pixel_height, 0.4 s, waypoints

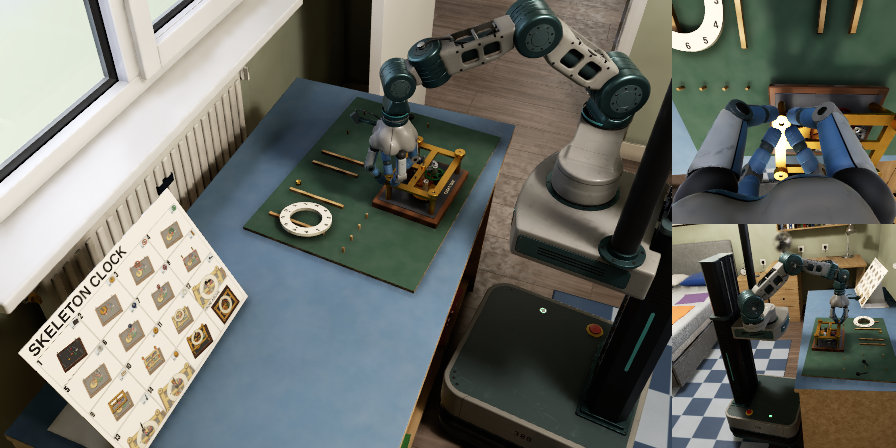R 128 1035 1233, 1 100 0, 95 -1 30, 19, tips 0 -23 158, 18 0 158, 0 15 155, -18 0 157. Base. Camera 1139, 0 70 72, 100 0 0

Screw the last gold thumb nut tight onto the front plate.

R390173107500492500485t500505498i494499498m500498499r505499498
